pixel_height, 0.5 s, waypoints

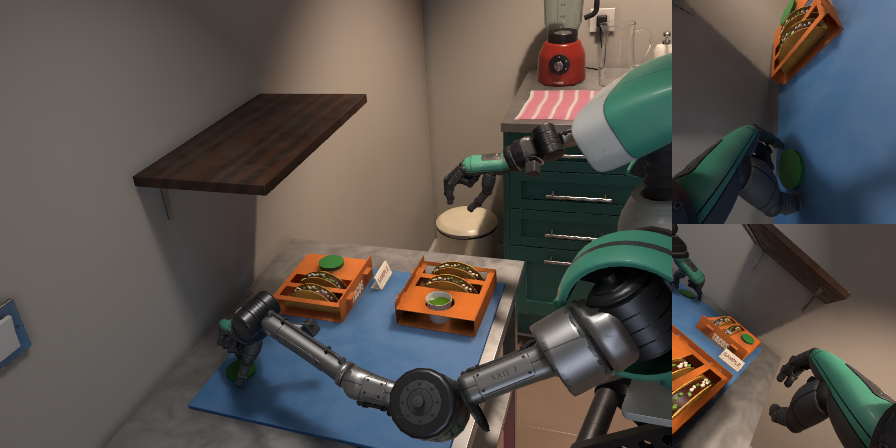R 201 665 1335, -42 90 11, -87 -43 24, 32, tips 15 23 125, 24 71 125, 7 70 125, -10 41 66, -22 39 59. L -279 802 1007, -38 93 -3, 13 2 -99, 46, tips 14 -8 124, 15 -94 127, 6 -43 68, -10 -41 60, -22 -40 54. Base. Camera 827, -5 46 89, 99 12 0

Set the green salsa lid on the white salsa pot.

R461201162t500500500i500500500m500500500r500500499l500499499 L239365025500500500506t500506500i500503498m500499505r500501505l500502506 B500500500
